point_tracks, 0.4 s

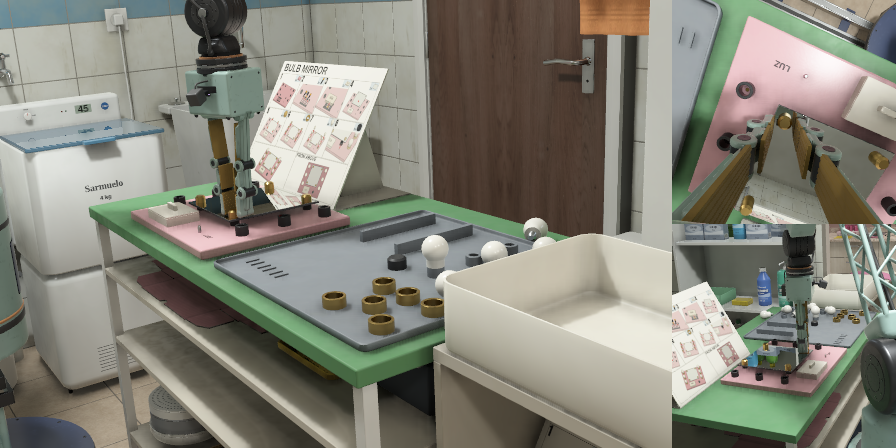R -182 -41 1531, 7 96 27, -74 -13 66, 30. Base. Camera 430, -7 -96 -27
0: (228.6, 135.7, 1.498)
1: (244.5, 202.1, 1.514)
2: (226.5, 198.9, 1.547)
base: (0.000, 0.000, 0.000)

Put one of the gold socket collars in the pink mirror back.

0: (231.0, 122.8, 1.480)
1: (250.4, 190.5, 1.491)
2: (225.8, 186.7, 1.534)
